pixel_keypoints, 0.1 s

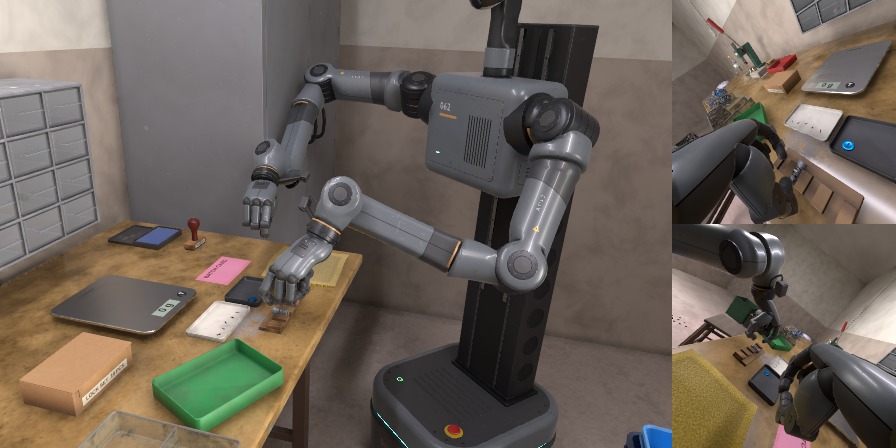R -162 31 1152, -7 100 -1, -8 -1 -100, 0, tips 17 39 107, 24 51 108, 6 44 68, -13 41 61. L -92 147 975, -12 90 41, 66 -24 72, 13, tips 17 -26 108, 26 -67 109, 6 -44 75, -13 -40 66. Camera 531, 4 -93 -36

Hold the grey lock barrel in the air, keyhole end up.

R430439500t501501500i500499499m500500500r500500500 L457530500457609503445621496t500500500i500499500m500500500r500500500
